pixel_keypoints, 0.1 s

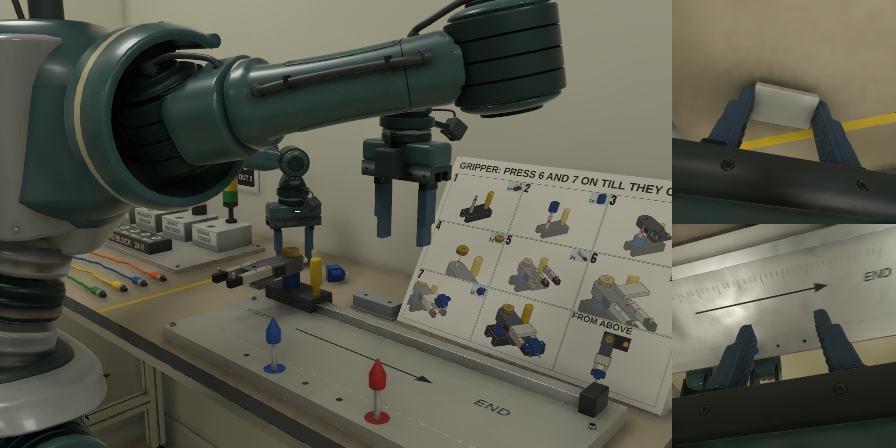R 89 11 839, -1 97 23, 73 16 -66, 55. L -91 72 1371, 0 97 24, -95 7 -32, 53. Base. Camera 388, 0 -97 -23

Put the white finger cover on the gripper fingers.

R569375500 L457461498443545500471540497 B500500500
